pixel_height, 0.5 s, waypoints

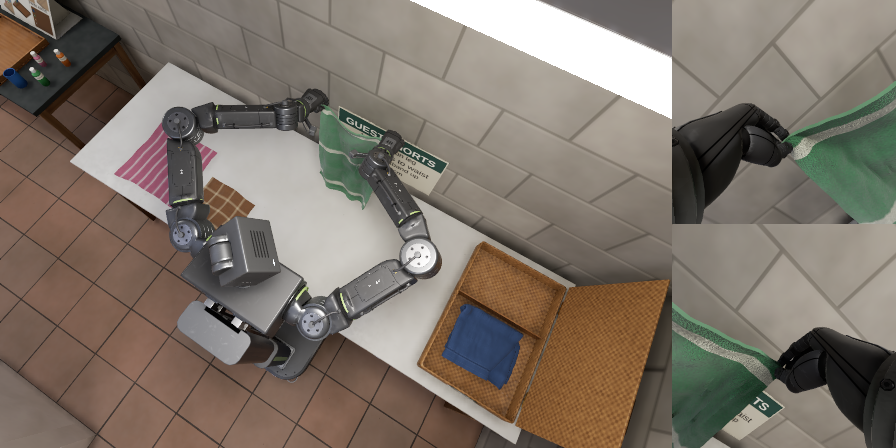R 198 1021 647, 20 91 36, 45 -41 79, 0, tips 14 40 101, 17 51 106, 4 40 102, -10 42 102, -23 43 92. L -16 1018 784, 25 91 34, -53 42 -74, 0, tips 14 -42 101, 18 -49 106, 3 -39 102, -11 -40 102, -23 -42 92. Base. Camera 1583, 3 94 34, 100 -3 0

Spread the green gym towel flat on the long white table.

R396135537501500500500t503522486i500480491m500498499r500500500l500500500 L332100539501500500500t503478486i498521491m501503498r500500500l500500500 B500500500
